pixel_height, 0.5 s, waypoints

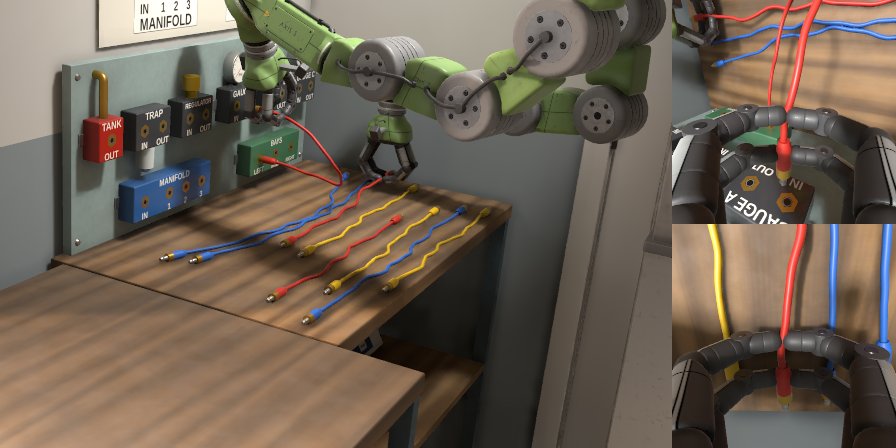R 153 571 1979, 0 100 0, -91 0 42, 0, tips 18 -8 129, 18 7 129, -18 11 128, -18 -12 129. L -78 409 1795, 21 89 41, -42 46 -78, 0, tips 18 9 129, 18 -6 131, -18 -11 129, -18 12 128. Base. Camera 589, 3 32 95, 100 -9 0

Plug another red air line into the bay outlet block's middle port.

R364162061500444500500t500519486i500472477m500474480r500529479 L284116180503500500501t500482485i500528475m500527480r500474481
